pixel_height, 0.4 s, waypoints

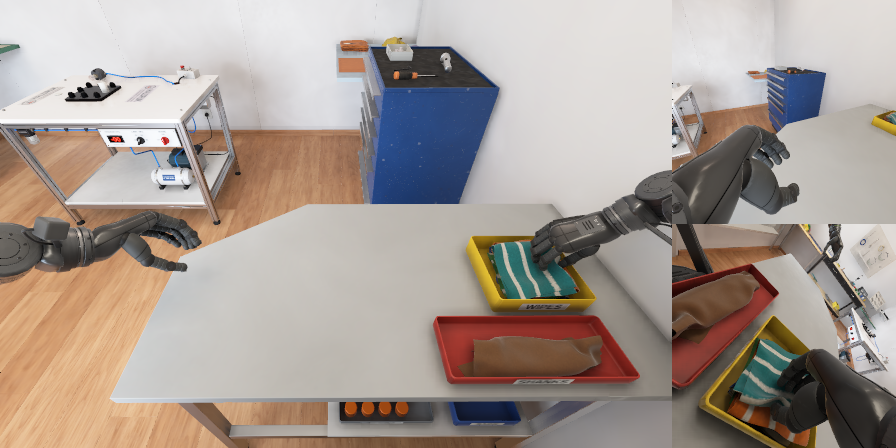R 481 514 421, 3 99 13, -100 3 2, 24, tips 15 27 124, 21 66 125, 4 67 125, -13 67 122, -27 69 109. L -271 404 356, 65 75 4, -13 17 -98, 36, tips 15 -21 124, 21 -73 125, 4 -72 125, -13 -73 121, -28 -75 109. Base. Head 0 40. Camera 574, 0 68 73, 100 0 0

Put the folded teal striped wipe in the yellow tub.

R563240147490509496501t500500500i500500500m500500500r500500500l499500500 L185252170500500500501t500500500l500500500 B500500500
